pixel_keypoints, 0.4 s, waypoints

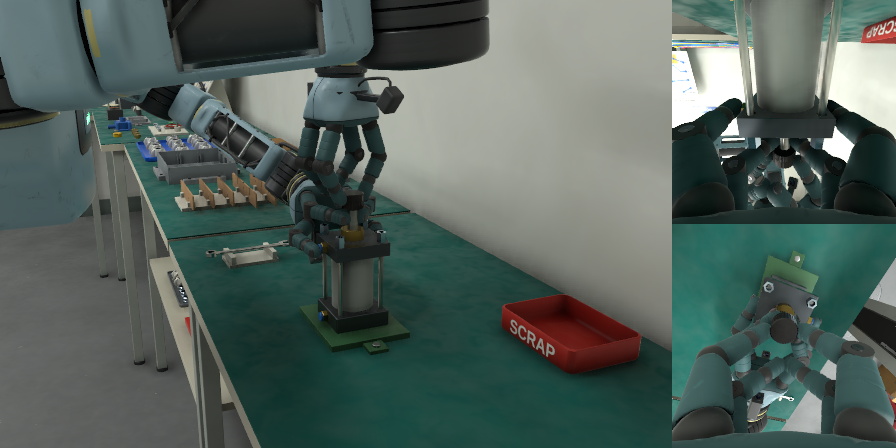R 6 -41 780, 0 96 30, -75 20 -63, 20, tips 19 -18 131, 19 18 131, -19 7 127, -19 -6 127. L 17 8 786, 36 33 -87, 93 -11 35, 70, tips 18 40 131, 19 -46 132, -19 -10 131, -19 11 131. Base. Camera 359, -1 -96 -29

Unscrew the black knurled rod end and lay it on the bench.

R499296488502446486497453489t500512496i500481492m500495498r500505498 L479464501540503498484514505t500473495i500545489m500539469r500463476
